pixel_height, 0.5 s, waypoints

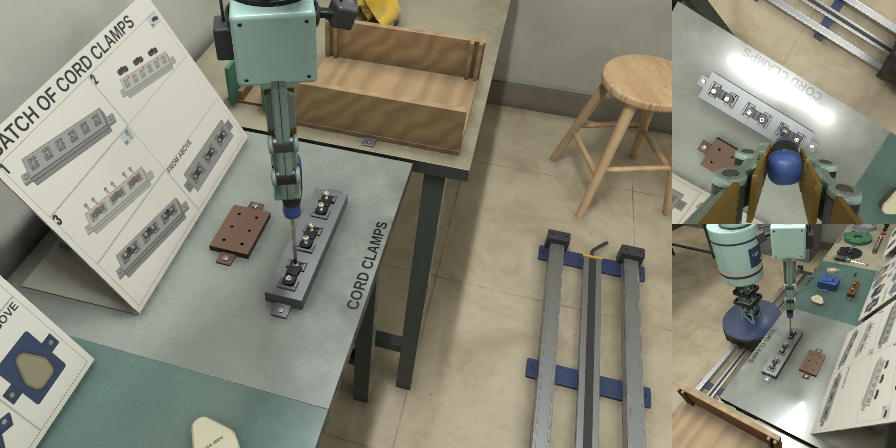R -62 516 598, 1 100 0, 11 0 -99, 32. Camera 726, 0 71 70, 100 0 0

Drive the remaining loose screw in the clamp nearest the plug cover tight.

R286172205501589501468
